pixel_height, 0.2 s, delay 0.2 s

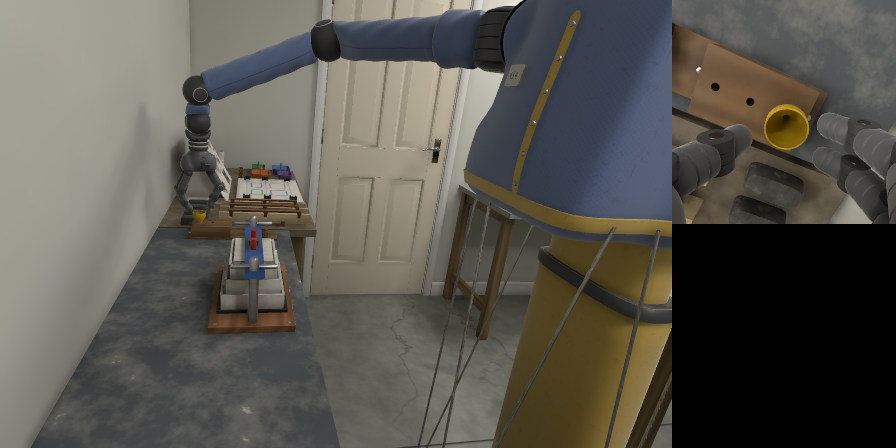R -413 438 1365, 1 100 0, -86 1 -52, 51, tips 0 -38 177, 15 36 178, -15 36 178. Camera 551, 3 33 94, 100 -9 0

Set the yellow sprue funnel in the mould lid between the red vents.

R199204105500500500499t500500500i500500500m500500500
